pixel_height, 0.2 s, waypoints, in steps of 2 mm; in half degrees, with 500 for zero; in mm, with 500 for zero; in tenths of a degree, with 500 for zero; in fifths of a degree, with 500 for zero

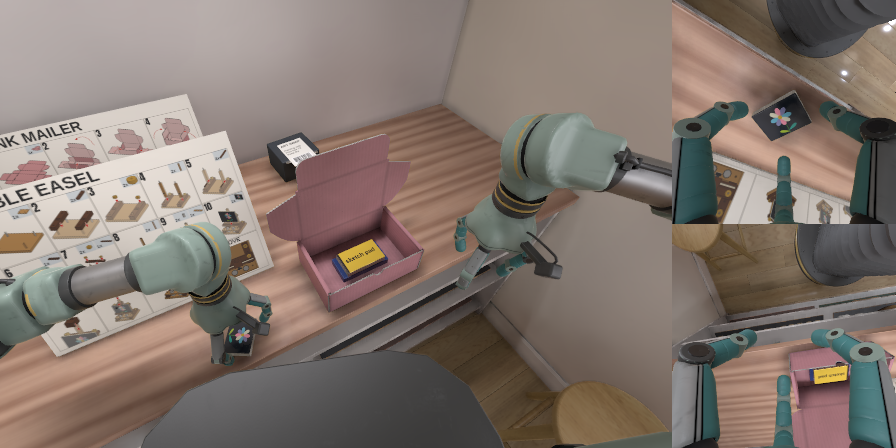R 240 454 303, -1 100 0, -98 -1 20, 70, tips 0 -43 146, 38 22 146, -38 21 146. L -187 575 240, 0 100 0, -3 0 -100, 90, tips 0 53 146, 46 -27 146, -46 -26 147. Base. Head -8 49. Camera 1404, 0 75 66, 100 0 0

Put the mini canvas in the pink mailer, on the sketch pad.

R475264475500500500501t500500500i500500500m500500500 L235333405500500500490t500495500i495503500m504502500 B500500500
